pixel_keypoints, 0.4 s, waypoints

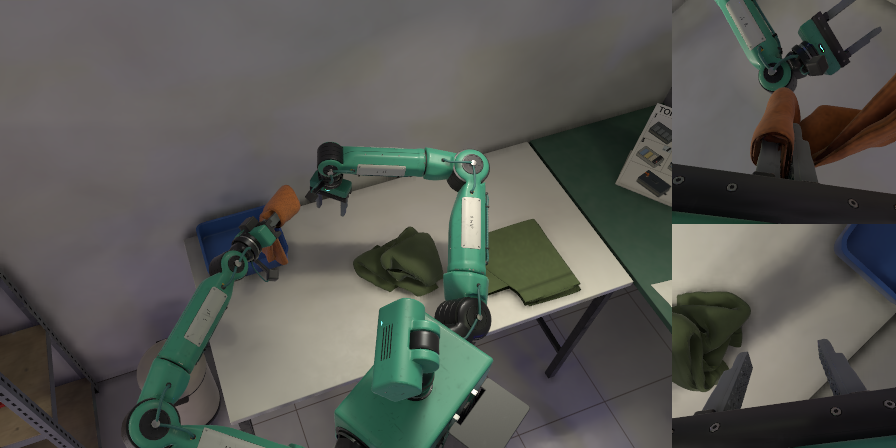R -14 -49 1787, 1 59 80, -91 -33 25, 66. L -138 -32 1496, 50 -63 59, -65 17 74, 7. Base. Camera 1650, -1 -60 -80

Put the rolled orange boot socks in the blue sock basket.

R494434500 L415524494440476492447476498
